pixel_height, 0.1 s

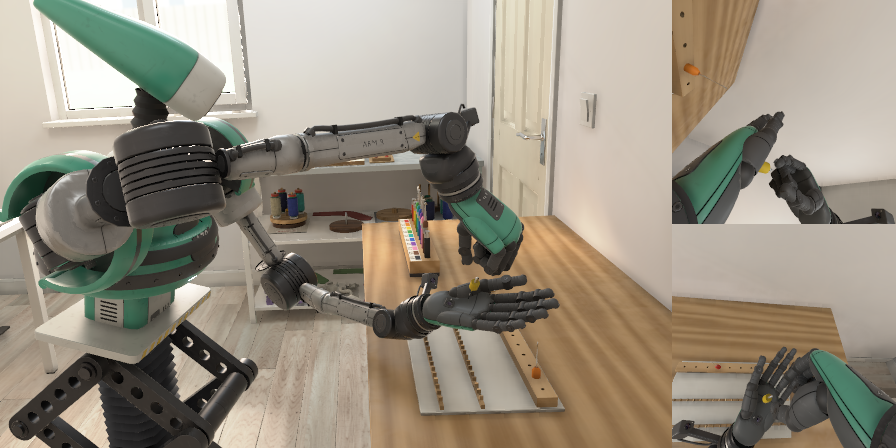R 193 302 804, -12 87 47, 88 31 -36, 12, tips 15 28 124, 15 66 126, 6 44 74, -10 40 66, -22 39 60. L 201 304 810, 13 -89 -43, -87 -31 38, 30, tips 55 -104 74, 27 -144 96, 5 -153 102, -18 -144 98, -40 -122 85. Base. Camera 522, -1 28 96, 100 5 0

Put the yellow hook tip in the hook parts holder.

R479264215500500500499t500500500i500500500m500500500r500500500l500500500 L485261218500500500499t501500500i500500501m500501501r500500500l500500501 B500500500
